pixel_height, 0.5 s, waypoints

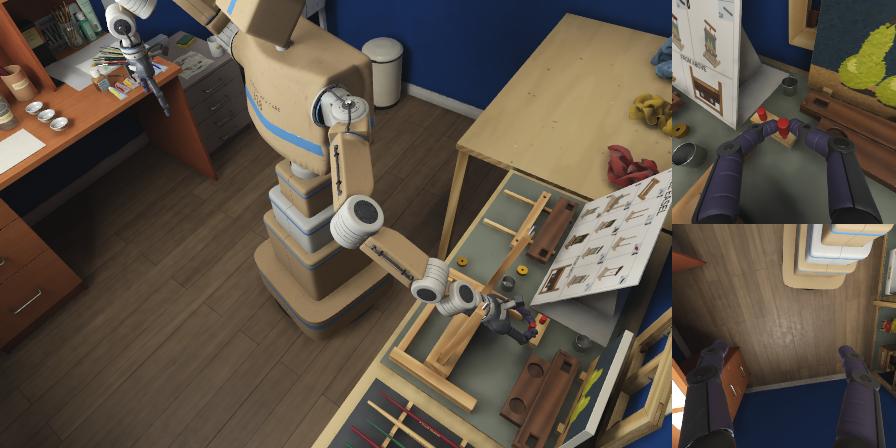R -570 768 1083, 0 100 0, 63 0 -78, 126, tips 0 -74 146, 0 74 147. L 395 1007 459, 83 56 -3, -5 1 -100, 8, tips 0 12 145, 0 -13 146. Base. Camera 1100, -5 79 62, 100 6 0

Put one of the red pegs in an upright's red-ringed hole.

R156099332500500500500 L495313150448464505492t500487494i500520490 B500500500
